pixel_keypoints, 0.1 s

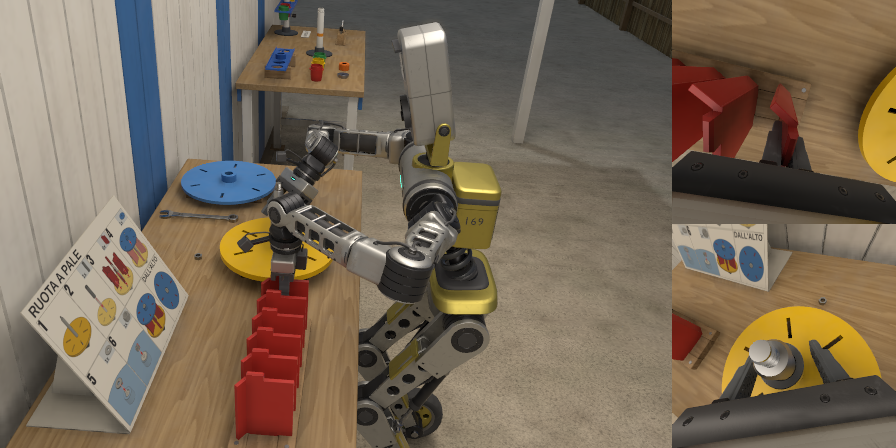R -157 -18 1574, -60 80 3, -54 -44 72, 68. L -111 153 1346, -6 87 49, 5 -49 87, 8. Base. Camera 1766, 6 -87 -50

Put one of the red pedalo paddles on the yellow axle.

R467428500 L449534500449600497447607502 B500500500
